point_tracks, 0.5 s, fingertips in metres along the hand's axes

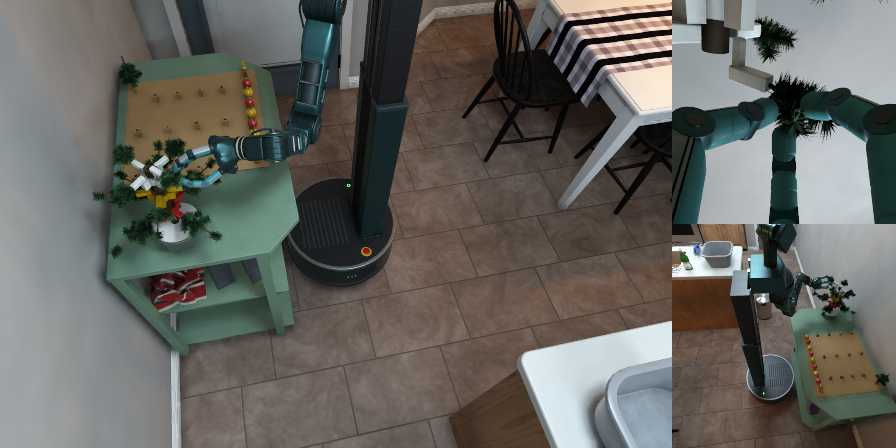R -387 -131 1103, -89 41 -21, 42 53 -74, 18, tips 0 -14 151, 19 11 152, -13 7 152. Base. Camera 2048, 2 -53 -85
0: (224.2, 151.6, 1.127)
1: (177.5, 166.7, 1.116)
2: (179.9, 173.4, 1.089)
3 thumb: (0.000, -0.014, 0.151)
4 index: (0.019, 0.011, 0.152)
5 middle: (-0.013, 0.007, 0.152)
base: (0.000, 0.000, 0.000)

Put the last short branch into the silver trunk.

0: (225.2, 153.0, 1.133)
1: (179.1, 169.2, 1.116)
2: (180.6, 173.2, 1.100)
3 thumb: (0.000, -0.009, 0.149)
4 index: (0.006, 0.005, 0.146)
5 middle: (-0.003, 0.003, 0.147)
